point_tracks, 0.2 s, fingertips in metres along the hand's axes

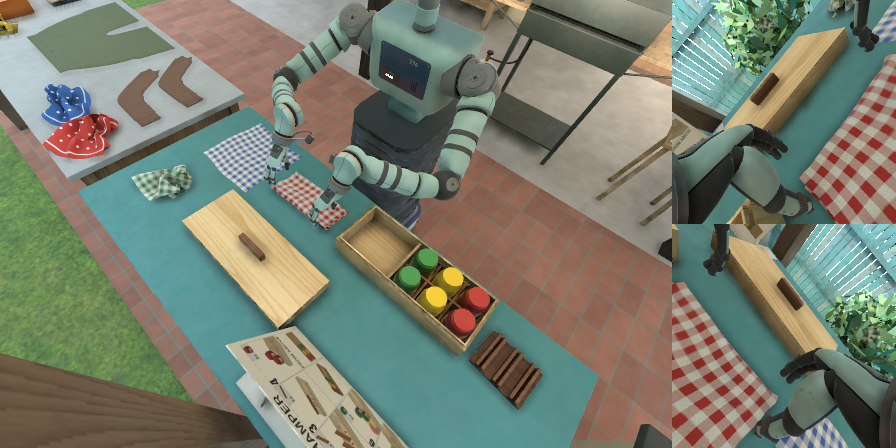R -186 -165 1048, 1 45 89, -59 72 -36, 59, tips 12 4 105, 18 76 105, 3 75 106. L -36 -32 972, 4 47 88, 76 -59 28, 59, tips 12 -4 104, 18 -75 105, 3 -75 105. Base. Camera 1646, 7 -55 -83
0: (272.5, 149.8, 0.941)
1: (286.9, 165.9, 1.062)
2: (271.4, 181.6, 1.034)
3 thumb: (0.012, 0.004, 0.105)
4 index: (0.018, 0.076, 0.105)
5 middle: (0.003, 0.075, 0.106)
10: (320.5, 191.0, 0.867)
11: (333.3, 205.5, 0.984)
12: (313.5, 220.3, 0.961)
13 thumb: (0.012, -0.004, 0.104)
14 index: (0.018, -0.075, 0.105)
15 middle: (0.003, -0.075, 0.105)
base: (0.000, 0.000, 0.000)

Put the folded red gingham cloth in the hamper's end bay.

0: (277.1, 148.1, 0.944)
1: (289.2, 163.7, 1.067)
2: (276.2, 181.1, 1.034)
3 thumb: (0.012, 0.003, 0.105)
5 middle: (0.003, 0.076, 0.105)
10: (319.3, 188.5, 0.868)
11: (333.4, 205.3, 0.982)
12: (310.7, 217.4, 0.963)
13 thumb: (0.013, -0.002, 0.104)
14 index: (0.018, -0.076, 0.105)
15 middle: (0.003, -0.076, 0.105)
